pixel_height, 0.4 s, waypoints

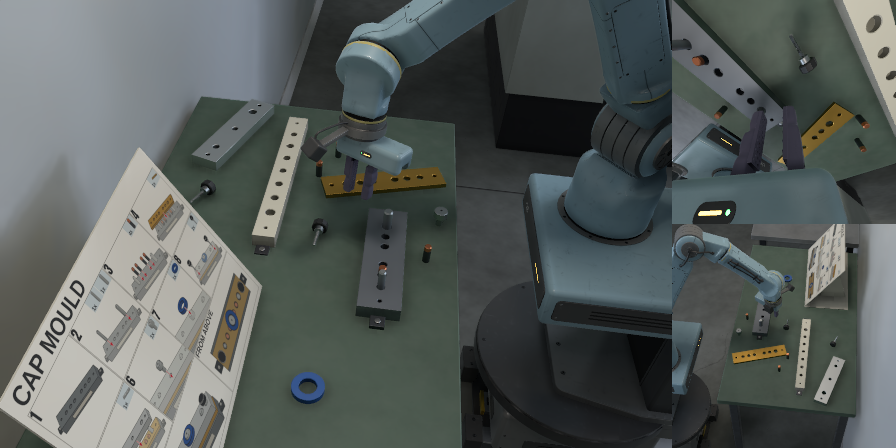R 57 623 802, -8 99 -12, -82 1 57, 20. Camera 724, 3 66 75, 100 -5 0

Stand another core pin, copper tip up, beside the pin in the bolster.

R316139073504496497500
